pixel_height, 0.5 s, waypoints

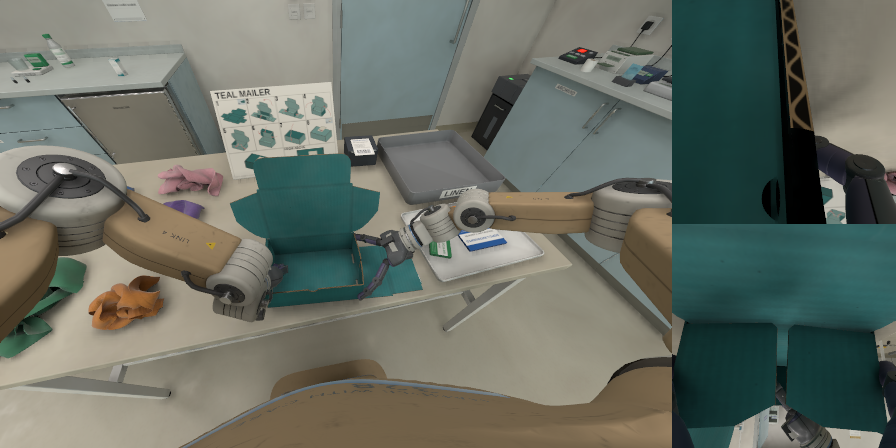R 48 525 293, -78 61 -12, 15 0 -99, 126, tips 0 -88 137, 0 82 141. L -174 540 299, -7 75 66, -100 -3 -8, 5, tips 0 13 146, 0 -9 145. Base. Head -10 50. Camera 560, 0 77 64, 100 0 0

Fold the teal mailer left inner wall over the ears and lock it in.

R354266034500500500500t500499499i500501499 L270265023500498501495t500491497i500509496 B500500500
